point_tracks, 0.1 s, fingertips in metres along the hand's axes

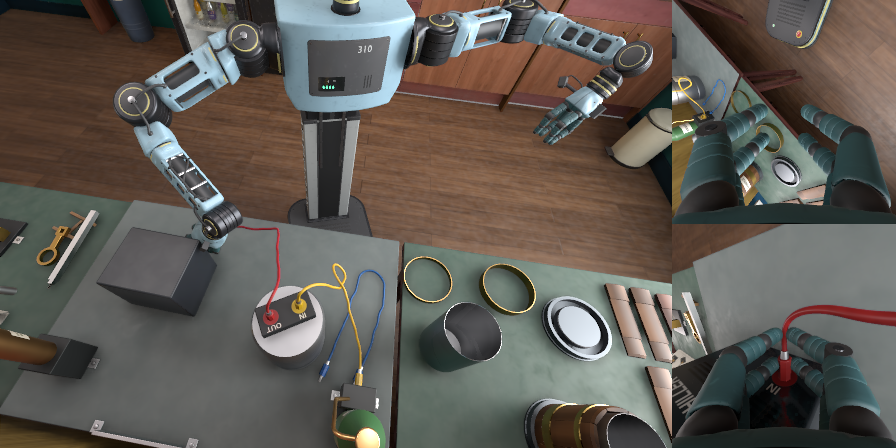R -387 51 875, -56 28 78, 80 43 42, 3, tips 18 -9 132, 19 10 132, -19 13 131, -19 -12 131. L 589 -250 844, -50 62 61, 73 -8 68, 34, tips 18 25 131, 19 -25 131, -19 -25 131, -19 25 131. Base. Camera 846, 4 -53 -85
0: (211.5, 229.8, 0.781)
1: (197.7, 239.0, 0.870)
2: (205.4, 242.1, 0.880)
3 thumb: (0.018, -0.009, 0.132)
4 index: (0.019, 0.010, 0.132)
5 middle: (-0.019, 0.013, 0.131)
6 ring: (-0.019, -0.012, 0.131)
10: (588.5, 96.4, 0.771)
11: (547.6, 134.9, 0.863)
12: (542.7, 132.6, 0.826)
13 thumb: (0.018, 0.025, 0.131)
14 index: (0.019, -0.025, 0.131)
15 middle: (-0.019, -0.025, 0.131)
16 ring: (-0.019, 0.025, 0.131)
base: (0.000, 0.000, 0.000)

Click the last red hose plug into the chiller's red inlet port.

0: (208.0, 229.8, 0.777)
1: (197.3, 240.2, 0.869)
2: (204.2, 242.9, 0.877)
3 thumb: (0.018, 0.021, 0.114)
4 index: (0.019, -0.030, 0.101)
5 middle: (-0.019, -0.025, 0.105)
6 ring: (-0.019, 0.025, 0.105)
10: (588.6, 96.6, 0.771)
11: (547.6, 135.0, 0.862)
12: (542.7, 132.8, 0.825)
14 index: (0.019, -0.026, 0.131)
16 ring: (-0.019, 0.026, 0.131)
base: (0.000, 0.000, -0.001)
